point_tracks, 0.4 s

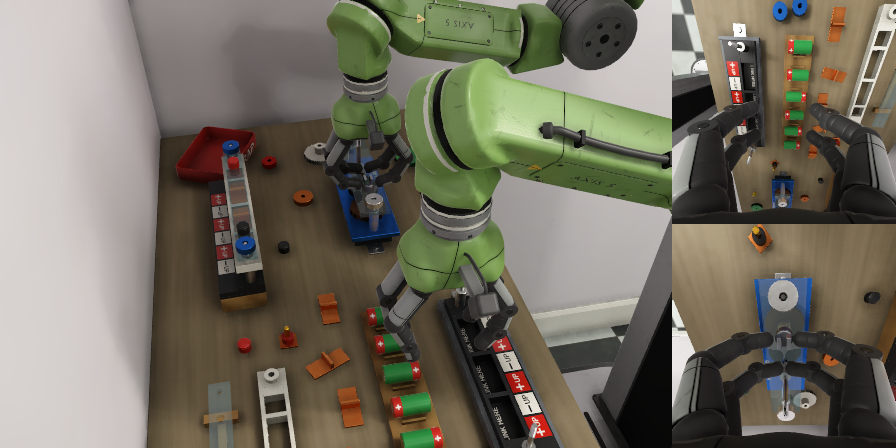R 44 -65 997, 3 75 66, -98 14 -11, 19, tips 19 -18 130, 18 17 131, -18 9 131, -18 -9 131. L 108 108 681, 4 75 66, -98 14 -11, 56, tips 18 36 147, 18 -36 147, -18 -36 147, -18 36 147. Base. Camera 683, -3 -75 -66
0: (364.6, 109.6, 0.918)
1: (377.6, 177.8, 0.999)
2: (352.2, 181.2, 0.995)
3: (0.019, -0.018, 0.130)
4: (0.018, 0.017, 0.131)
5: (-0.018, 0.009, 0.131)
6: (-0.018, -0.009, 0.131)
10: (450.6, 242.8, 0.602)
11: (405.2, 335.4, 0.677)
12: (477.2, 323.3, 0.685)
13: (0.018, 0.036, 0.147)
14: (0.018, -0.036, 0.147)
15: (-0.018, -0.036, 0.147)
16: (-0.018, 0.036, 0.147)
base: (0.000, 0.000, 0.000)

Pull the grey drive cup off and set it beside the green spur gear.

0: (364.5, 109.7, 0.918)
1: (371.4, 178.7, 0.998)
2: (358.2, 180.4, 0.996)
3: (0.019, 0.005, 0.114)
4: (0.018, -0.014, 0.107)
5: (-0.018, -0.021, 0.104)
6: (-0.018, 0.021, 0.104)
10: (450.5, 242.9, 0.602)
11: (404.8, 335.5, 0.677)
12: (477.5, 323.3, 0.685)
